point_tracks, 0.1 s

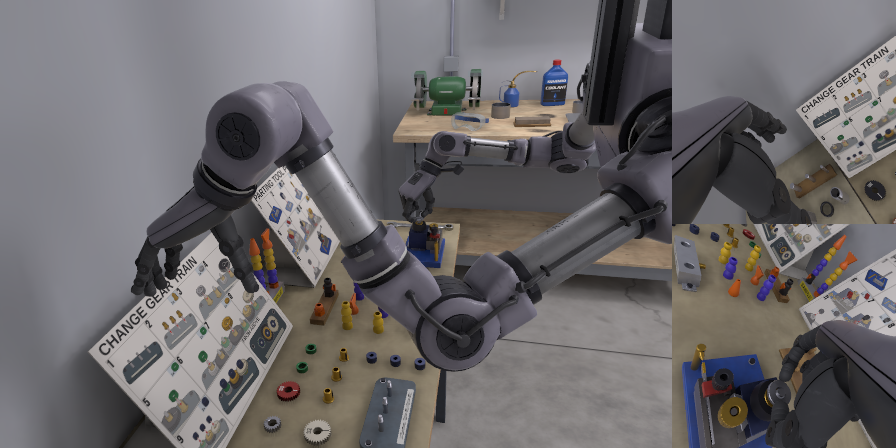R 234 -12 1437, 10 89 44, -88 29 -38, 12, tips 16 27 109, 22 63 109, 5 45 64, -12 42 57, -28 39 52. L -159 68 612, 8 89 45, 96 5 -28, 96, tips 15 12 123, 26 -105 124, 5 -106 125, -16 -106 122, -40 -102 103. Base. Camera 759, -8 -89 -45
0: (415.3, 180.0, 1.383)
1: (421.1, 217.2, 1.443)
2: (412.1, 220.4, 1.431)
3: (0.016, 0.027, 0.109)
4: (0.022, 0.063, 0.109)
5: (0.005, 0.045, 0.064)
6: (-0.012, 0.042, 0.057)
7: (-0.028, 0.039, 0.052)
10: (184.0, 188.0, 0.557)
11: (248.5, 282.5, 0.595)
12: (164.5, 274.3, 0.628)
13: (0.015, 0.012, 0.123)
14: (0.026, -0.105, 0.124)
15: (0.005, -0.106, 0.125)
16: (-0.016, -0.106, 0.122)
17: (-0.040, -0.102, 0.103)
base: (0.000, 0.000, 0.000)

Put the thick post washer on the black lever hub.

0: (415.3, 181.7, 1.386)
1: (419.4, 219.4, 1.443)
2: (413.7, 221.4, 1.435)
3: (0.017, 0.032, 0.107)
4: (0.022, 0.059, 0.108)
6: (-0.011, 0.041, 0.058)
7: (-0.027, 0.039, 0.053)
10: (183.9, 187.9, 0.557)
11: (248.5, 282.4, 0.595)
12: (164.5, 274.3, 0.628)
